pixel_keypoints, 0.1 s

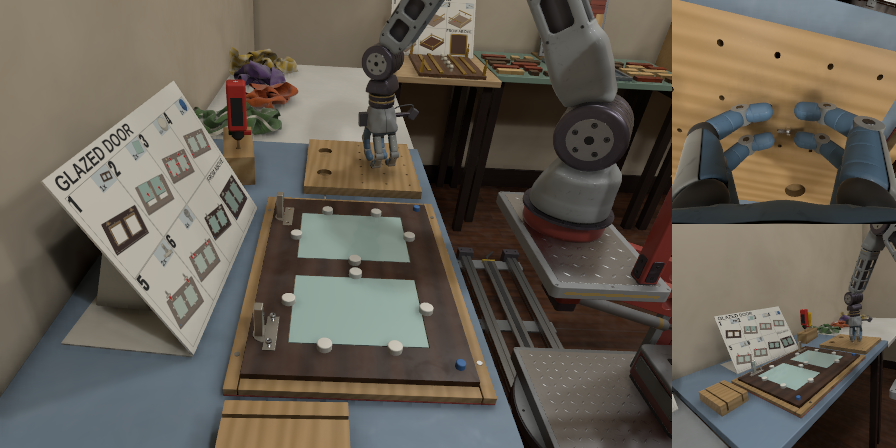R 107 -150 1216, 1 84 54, 22 52 -82, 20, tips 18 -18 130, 18 18 130, -18 19 130, -18 -19 130. Base. Camera 1356, 5 -85 -53

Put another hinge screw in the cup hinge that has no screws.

R543336498540402495542411499t500502500i500497499m500497499r500504499 B500500500
